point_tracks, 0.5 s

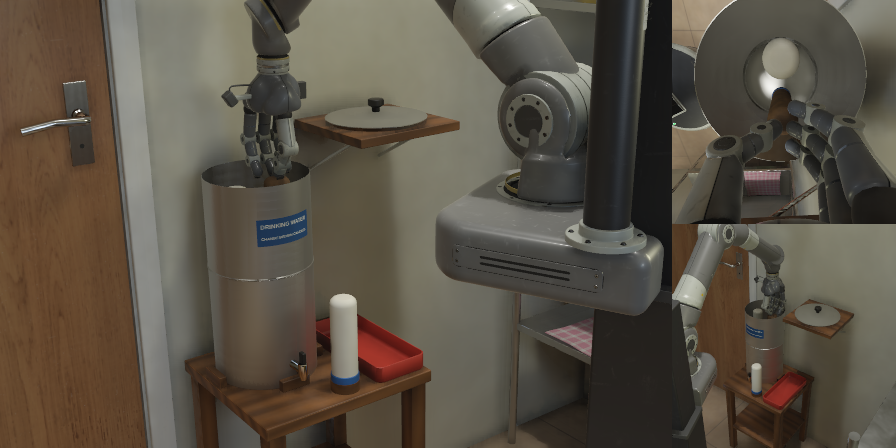R -113 -110 1751, 0 94 34, -51 -30 81, 4, tips 0 -14 175, 30 14 178, 0 13 179, -30 13 178. Base. Camera 1356, -3 -95 -32
0: (272.9, 100.9, 1.709)
1: (277.3, 165.7, 1.741)
2: (271.4, 162.6, 1.760)
3: (0.000, -0.014, 0.175)
4: (0.030, 0.014, 0.178)
5: (0.000, 0.013, 0.179)
6: (-0.030, 0.013, 0.178)
base: (0.000, 0.000, 0.000)

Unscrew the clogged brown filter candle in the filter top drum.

0: (276.0, 108.4, 1.720)
1: (284.4, 171.6, 1.758)
2: (268.3, 171.5, 1.758)
3: (0.000, -0.020, 0.179)
5: (0.000, 0.014, 0.178)
6: (-0.030, 0.014, 0.178)
base: (0.000, 0.000, -0.001)
